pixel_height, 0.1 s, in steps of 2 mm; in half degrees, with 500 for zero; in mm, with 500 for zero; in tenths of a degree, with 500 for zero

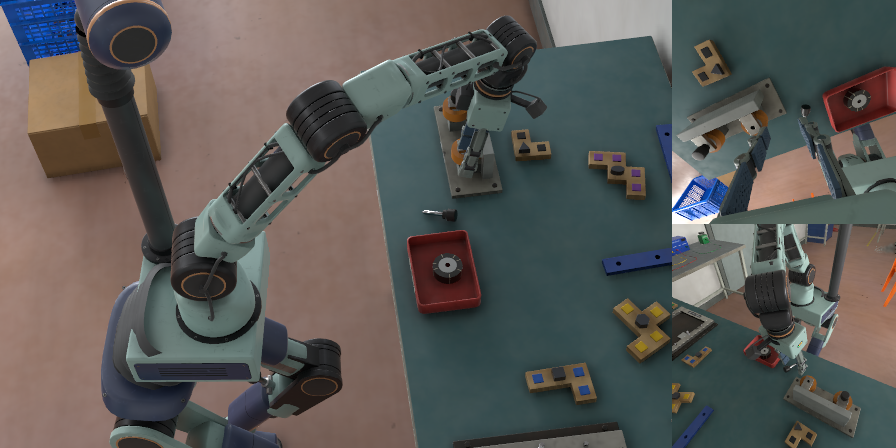R 121 1511 1282, -21 98 3, -7 2 -100, 52. Base. Camera 2455, -6 80 60, 100 7 0

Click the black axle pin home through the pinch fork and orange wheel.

R467169469500510513499 B500500500
